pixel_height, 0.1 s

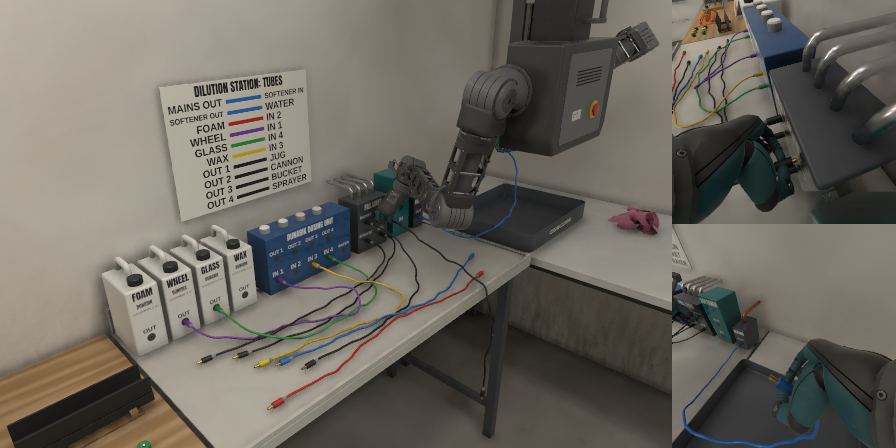R 640 514 1855, -14 88 -44, -74 20 64, 1, tips 20 36 106, 18 59 108, 6 46 63, -10 44 56. L 155 684 1639, -3 87 48, 67 -34 66, 1, tips 18 -36 106, 19 -58 108, 7 -46 63, -11 -44 56. Base. Camera 789, -1 39 92, 100 3 0

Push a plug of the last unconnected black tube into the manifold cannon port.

R505153275500500500499t500509496i502490494m500500500r500500499 L381217109501500500499t504481488i504520486m500500500r500500500 B500500500
